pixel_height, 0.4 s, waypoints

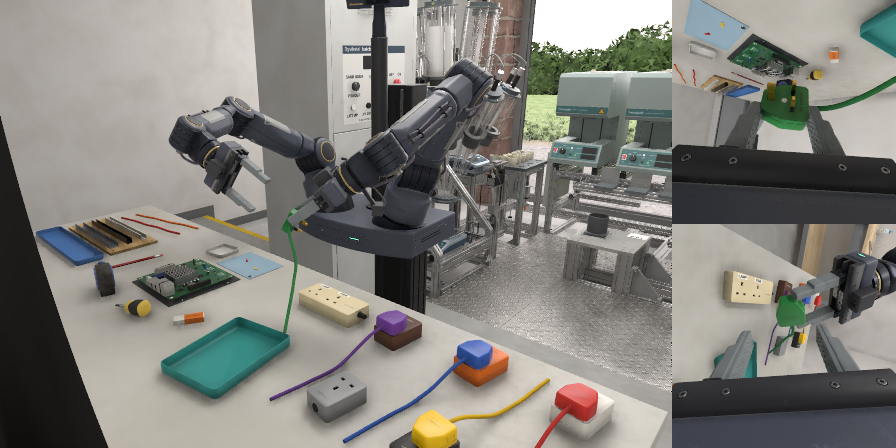R -181 268 1030, 74 52 -43, 51 -85 -16, 68. L -87 301 974, -80 58 16, -16 5 -99, 49. Camera 502, -1 32 95, 100 3 0

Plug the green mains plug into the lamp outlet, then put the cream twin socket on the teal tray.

R265200220500501500500 L289207208499509506490
